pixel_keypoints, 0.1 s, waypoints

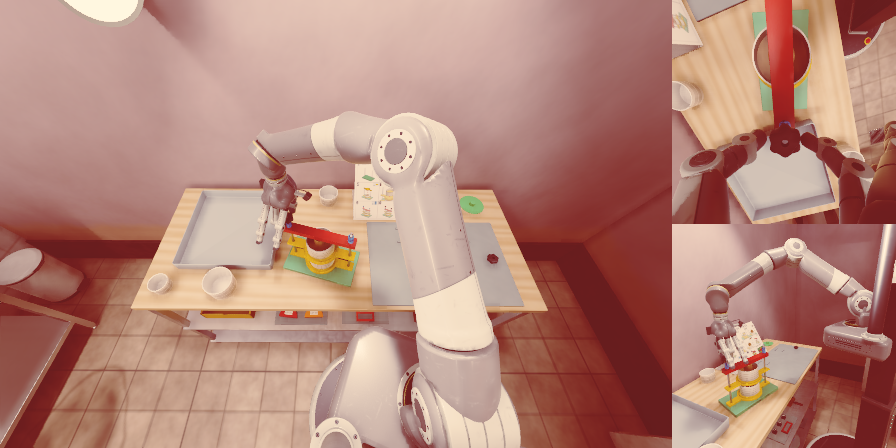R -168 -27 870, 1 57 82, -38 76 -53, 45, tips 0 -36 175, 30 124 157, 0 33 178, -30 125 157. Base. Head 19 55. Camera 980, 0 -57 -82

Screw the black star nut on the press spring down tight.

R444452499452480494449495506t500509498i500496503m500486496r500496504 B500500500 E497500
